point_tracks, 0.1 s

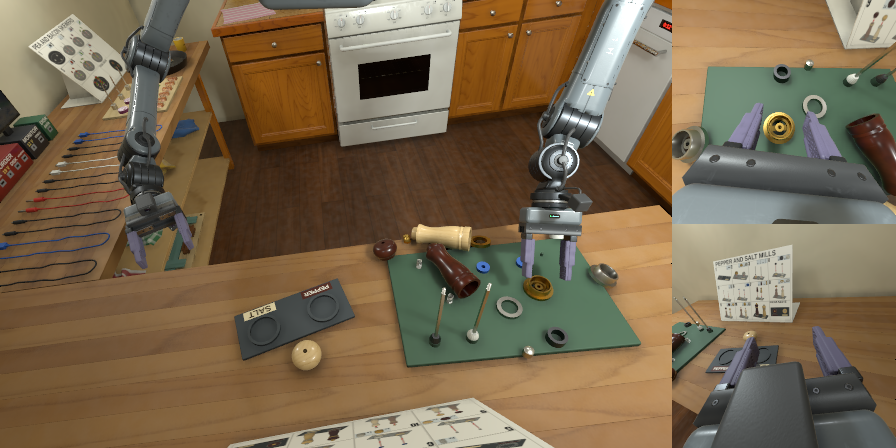R -327 50 700, 47 72 -52, -88 40 -25, 78. L 404 93 706, -4 100 3, -98 -5 19, 57. Base. Camera 686, -11 -69 -71
0: (150.5, 205.9, 0.762)
1: (189.0, 239.0, 0.712)
2: (137.6, 260.3, 0.687)
10: (548.9, 208.7, 0.702)
11: (523.4, 269.6, 0.714)
12: (567.0, 272.6, 0.699)
base: (0.000, 0.000, 0.000)

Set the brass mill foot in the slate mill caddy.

0: (150.6, 205.9, 0.762)
1: (189.1, 238.9, 0.712)
2: (137.7, 260.3, 0.687)
10: (549.0, 209.2, 0.703)
11: (523.5, 270.0, 0.714)
12: (567.1, 273.0, 0.699)
